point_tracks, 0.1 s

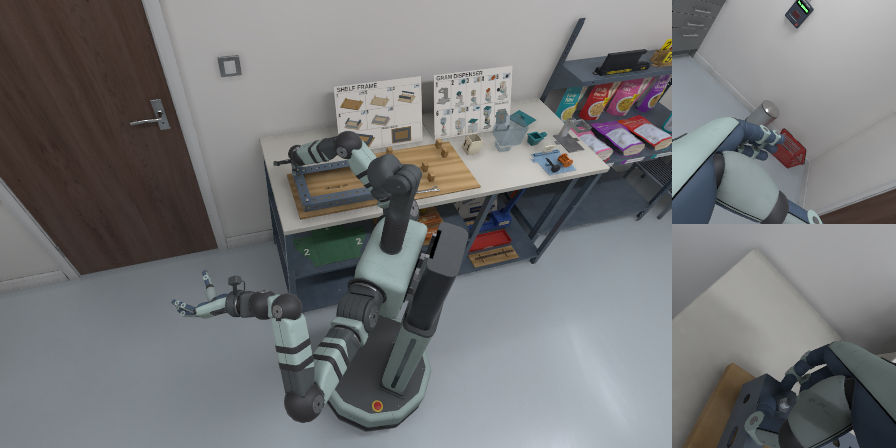R -167 -228 1736, -5 64 77, -1 -77 64, 8, tips 24 23 89, 16 51 89, 6 37 55, -8 34 49. L -362 161 1014, -71 -53 46, 67 -72 19, 81, tips 13 10 103, 18 -89 104, 3 -89 105, -11 -90 102. Base. Camera 2081, 4 -64 -77
0: (295.0, 147.8, 1.643)
1: (295.7, 171.9, 1.727)
2: (296.0, 167.4, 1.745)
3: (0.024, 0.023, 0.089)
4: (0.016, 0.051, 0.089)
5: (0.006, 0.037, 0.055)
6: (-0.008, 0.034, 0.049)
10: (217.7, 318.5, 0.958)
11: (204.7, 272.7, 1.023)
12: (175.1, 302.9, 1.004)
13: (0.013, 0.010, 0.103)
14: (0.018, -0.089, 0.104)
15: (0.003, -0.089, 0.105)
16: (-0.011, -0.090, 0.102)
base: (0.000, 0.000, 0.000)

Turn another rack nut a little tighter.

0: (295.0, 147.8, 1.644)
1: (295.6, 172.1, 1.726)
2: (296.0, 167.3, 1.746)
3: (0.016, 0.023, 0.090)
4: (0.014, 0.055, 0.091)
5: (0.006, 0.036, 0.061)
6: (-0.008, 0.034, 0.053)
10: (217.7, 318.5, 0.958)
11: (204.8, 272.7, 1.024)
12: (175.1, 302.9, 1.004)
